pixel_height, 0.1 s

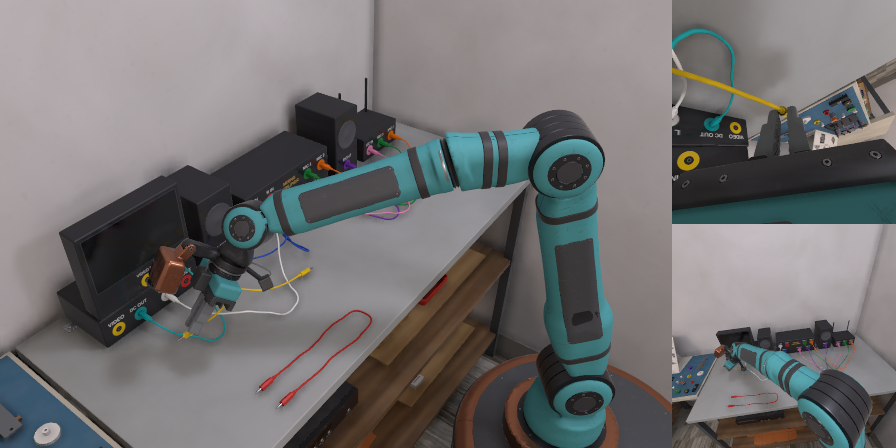R -282 854 825, -51 79 -34, 43 -11 -90, 11. Camera 955, -1 60 80, 100 2 0

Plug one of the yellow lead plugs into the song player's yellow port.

R182320109509526492490
